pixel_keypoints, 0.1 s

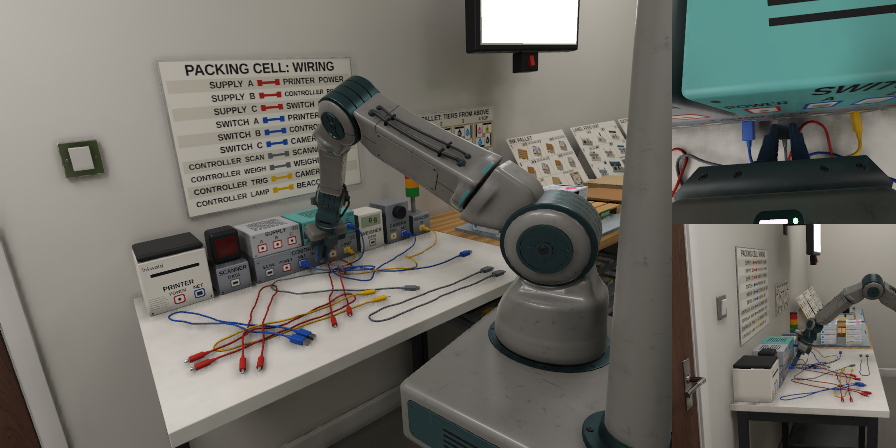R -44 96 1173, -15 77 62, 85 -21 48, 15. Base. Camera 415, -10 -96 -25

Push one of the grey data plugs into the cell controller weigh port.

R489501505480548509486546503 B500500500
